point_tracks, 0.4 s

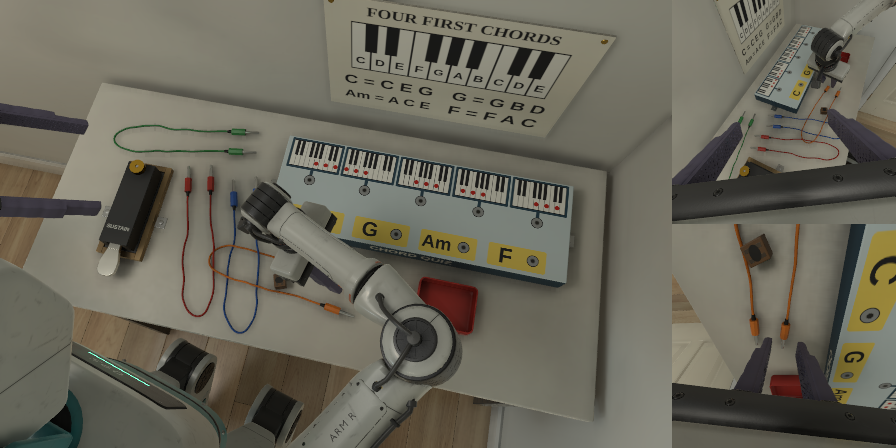R 6 97 957, 41 47 78, 42 -86 29, 36. L -360 -83 738, 73 3 68, 31 88 -37, 128. Base. Camera 994, -3 -33 -94
0: (309.1, 247.5, 0.864)
1: (332.0, 288.8, 0.949)
2: (344.8, 261.8, 0.966)
10: (-18.1, 155.2, 0.656)
11: (89.5, 209.9, 0.711)
12: (76.1, 123.0, 0.765)
base: (0.000, 0.000, 0.000)

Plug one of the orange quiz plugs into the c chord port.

0: (311.2, 255.9, 0.902)
1: (333.0, 294.4, 0.988)
2: (345.0, 268.2, 1.005)
10: (-17.8, 155.1, 0.656)
11: (89.7, 209.8, 0.711)
12: (76.4, 122.9, 0.765)
